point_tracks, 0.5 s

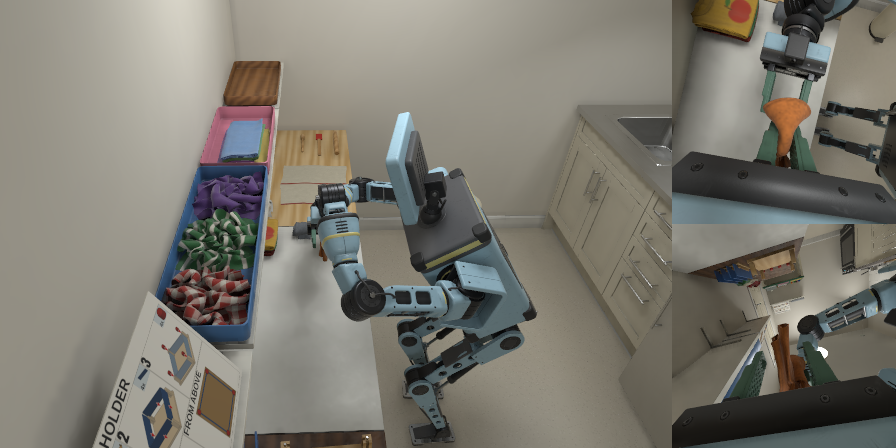R -41 65 1637, 4 62 -78, 100 -3 3, 52. L -29 30 1574, -8 52 85, 100 1 9, 16. Base. Camera 1348, 2 -78 -62
0: (322.2, 220.3, 1.731)
1: (312.0, 242.7, 1.636)
2: (333.6, 242.1, 1.638)
10: (328.6, 212.0, 1.473)
11: (331.4, 232.4, 1.576)
12: (320.2, 232.3, 1.573)
base: (0.000, 0.000, 0.000)

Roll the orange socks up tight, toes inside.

0: (322.1, 225.8, 1.707)
1: (312.8, 248.9, 1.612)
2: (332.8, 248.3, 1.614)
10: (328.5, 212.1, 1.473)
11: (331.2, 232.5, 1.576)
12: (320.3, 232.4, 1.573)
